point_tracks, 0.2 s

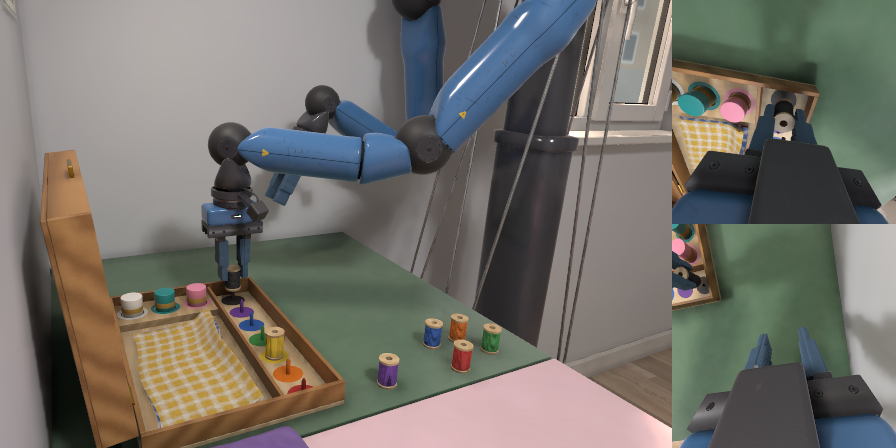R -129 -61 1105, -45 89 4, -47 -27 84, 38. L -184 83 904, -5 96 28, 88 -9 46, 26. Base. Camera 410, 5 -96 -29
0: (300.4, 145.2, 1.100)
1: (281.0, 197.9, 1.081)
2: (271.1, 191.9, 1.130)
10: (231.1, 204.6, 0.871)
11: (244.1, 268.2, 0.915)
12: (219.1, 271.6, 0.894)
base: (0.000, 0.000, 0.000)

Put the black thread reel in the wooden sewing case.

0: (300.4, 145.2, 1.100)
1: (281.0, 197.9, 1.081)
2: (271.1, 191.8, 1.130)
10: (231.3, 207.0, 0.872)
11: (242.7, 270.5, 0.915)
12: (220.9, 273.6, 0.896)
